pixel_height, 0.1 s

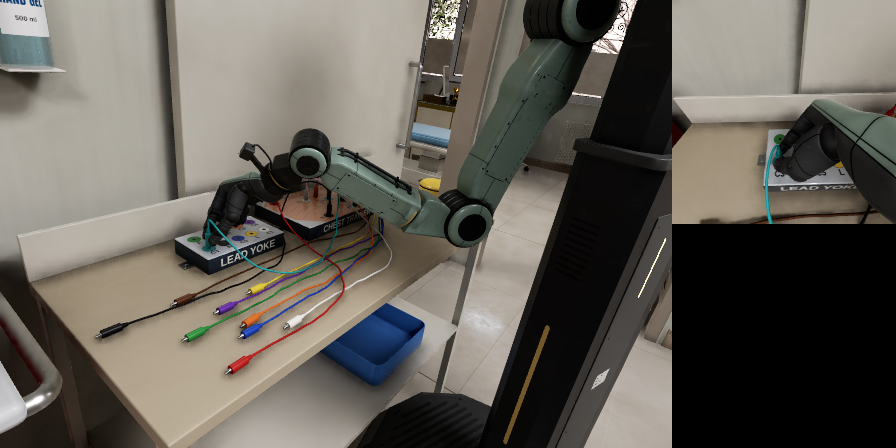R -215 358 725, -46 83 -33, -54 5 84, 0, tips 16 42 148, 22 66 150, 8 54 76, -14 52 68. Base. Camera 424, 4 40 92, 100 -9 0

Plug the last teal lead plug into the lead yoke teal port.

R211236060500500499501t505529489i505474488m500500500r500500500 B500500500
